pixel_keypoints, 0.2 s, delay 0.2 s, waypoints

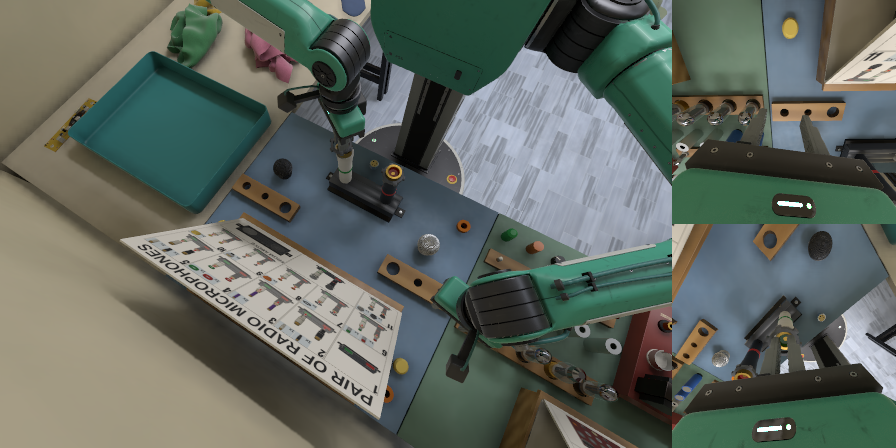R 11 -173 630, 3 33 94, -40 -86 32, 11. L 216 169 562, 4 33 94, -74 -62 25, 50. Base. Camera 745, -4 -33 -94

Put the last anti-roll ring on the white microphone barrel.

R503313499507385498500365501 L617730472584689482607743473 B500500500
